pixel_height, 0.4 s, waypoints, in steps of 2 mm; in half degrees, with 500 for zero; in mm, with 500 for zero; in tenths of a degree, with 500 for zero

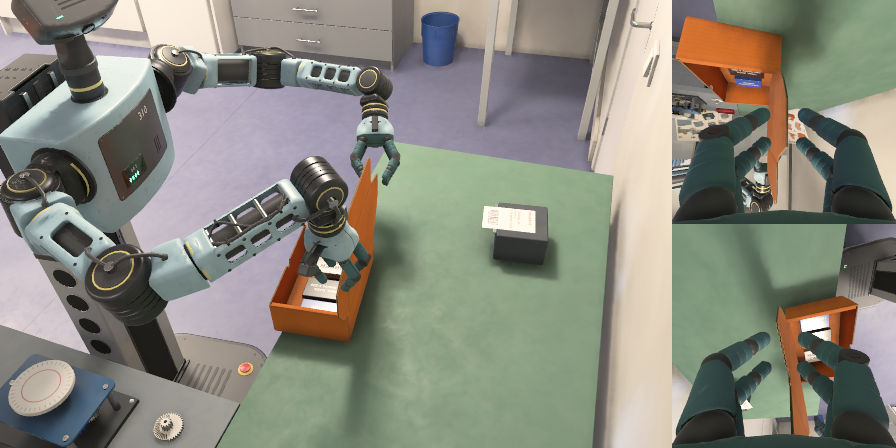R -46 739 721, 6 99 16, -89 -1 45, 28, tips 19 -22 131, 19 22 131, -19 23 131, -19 -22 131. L 33 782 1052, -5 58 -82, 100 2 -5, 28, tips 19 22 131, 19 -22 131, -19 -23 131, -19 22 131. Base. Camera 1770, -4 65 75, 100 7 0

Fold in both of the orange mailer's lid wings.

R339281502500500499483t500510500i500491500m500494500r500508500 L374192484500500499483t500490500i500509500m500508500r500491500 B500500500
